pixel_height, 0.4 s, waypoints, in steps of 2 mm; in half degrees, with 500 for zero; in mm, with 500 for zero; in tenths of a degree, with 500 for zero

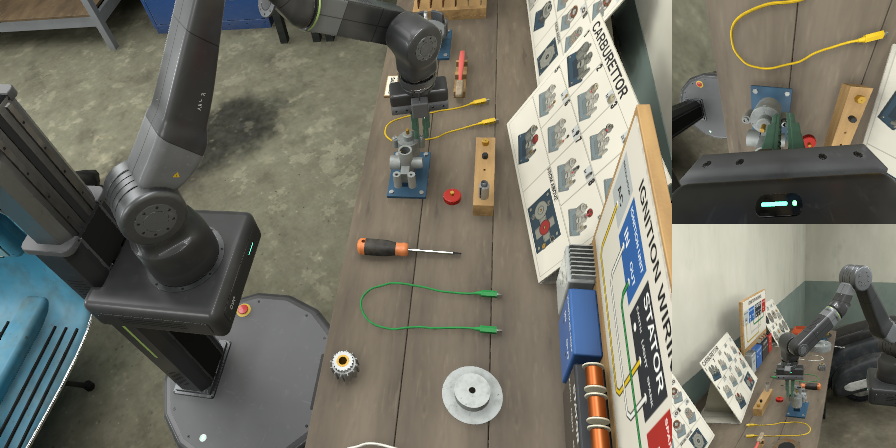R 34 814 853, -1 100 0, 100 1 -1, 8. Base. Camera 1732, -14 78 61, 98 18 0

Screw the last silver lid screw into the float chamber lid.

R423131459500597500492 B500500500
